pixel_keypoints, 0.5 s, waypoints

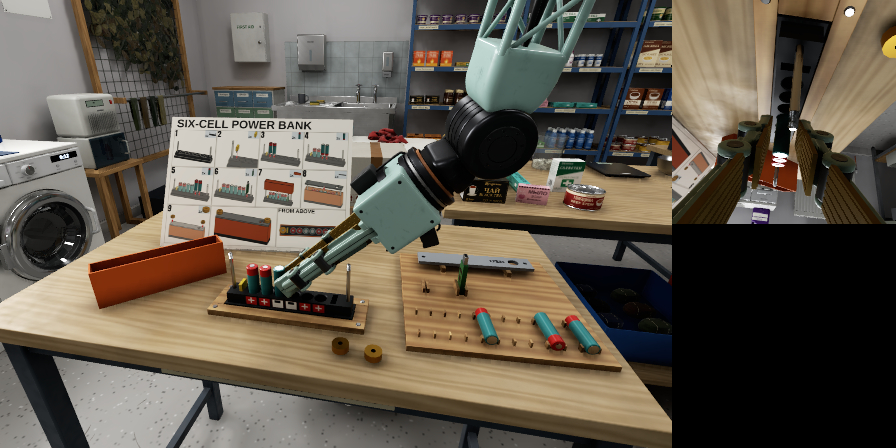R -64 81 556, -73 56 39, -18 39 -90, 29. Base. Camera 363, 1 -92 -40

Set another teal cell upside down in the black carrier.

R572400302535502357517516357 B500500500
